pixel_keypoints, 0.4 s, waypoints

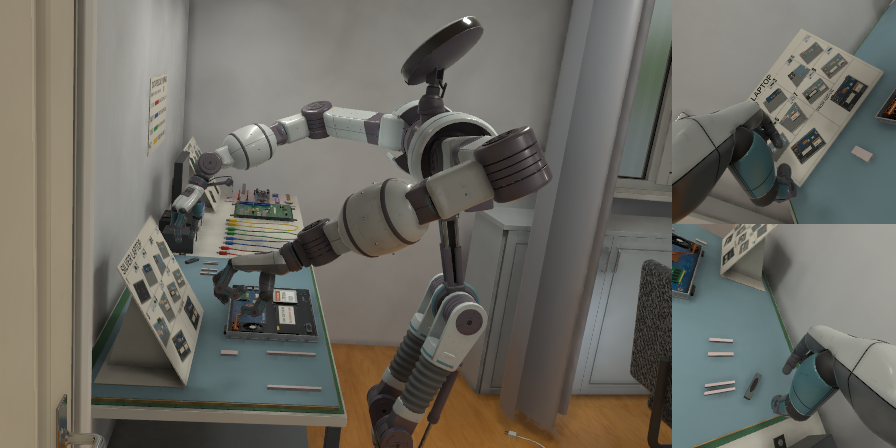R -501 38 2252, -11 96 25, -50 17 -85, 25, tips 22 27 153, 22 89 155, 9 54 93. L -230 188 1499, -44 90 2, 89 44 -13, 16, tips 24 -32 133, 26 -84 135, 9 -54 93. Base. Camera 751, 11 -96 -25

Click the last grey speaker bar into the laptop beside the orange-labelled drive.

R358490496362540498351545494t500500500i500500500m500500499 L420553500404632500388619500t500500500m500500500 B500500500
